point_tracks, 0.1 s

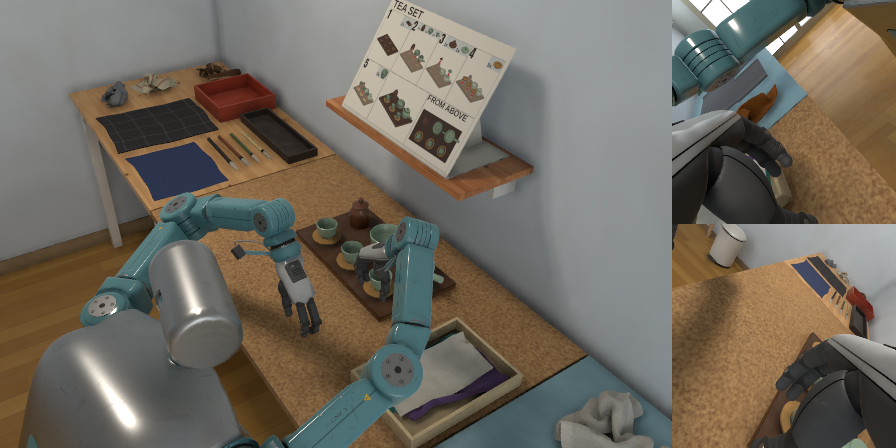R 81 138 1413, -1 81 59, -58 -48 66, 52, tips 15 13 125, 21 80 125, 4 80 125. L -80 200 1326, -1 81 59, -58 -48 66, 52, tips 15 -13 125, 21 -80 126, 4 -80 126. Base. Camera 1098, 1 -81 -59
0: (374.2, 242.2, 1.343)
1: (382.2, 294.4, 1.390)
2: (361.9, 276.7, 1.437)
3: (0.015, 0.013, 0.125)
4: (0.021, 0.080, 0.125)
5: (0.004, 0.080, 0.125)
10: (294.8, 275.6, 1.255)
11: (287.2, 309.7, 1.349)
12: (306.0, 329.9, 1.302)
13: (0.015, -0.013, 0.125)
14: (0.021, -0.080, 0.126)
15: (0.004, -0.080, 0.126)
base: (0.000, 0.000, 0.000)

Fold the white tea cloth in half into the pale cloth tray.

0: (374.2, 242.2, 1.343)
1: (382.2, 294.4, 1.390)
2: (361.9, 276.6, 1.437)
5: (0.004, 0.081, 0.125)
10: (294.8, 275.6, 1.255)
11: (287.2, 309.7, 1.349)
12: (306.1, 329.9, 1.302)
base: (-0.030, 0.038, 0.001)
